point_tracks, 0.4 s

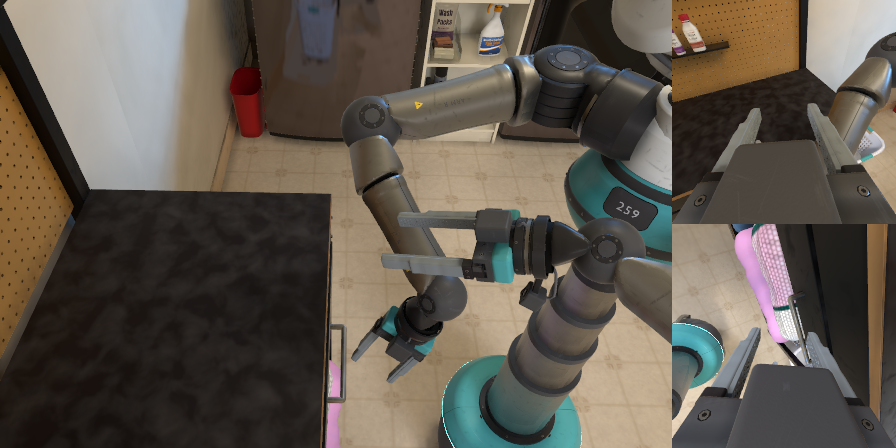R 67 240 914, -36 61 71, -85 -52 2, 59. L 80 19 662, -89 -4 46, 35 -70 62, 60. Camera 949, 0 -67 -74
0: (406.2, 331.2, 0.829)
1: (394.2, 376.3, 0.913)
2: (354.5, 351.7, 0.914)
10: (499.3, 244.0, 0.607)
11: (408.1, 216.2, 0.687)
12: (390.1, 262.8, 0.637)

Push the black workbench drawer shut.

done
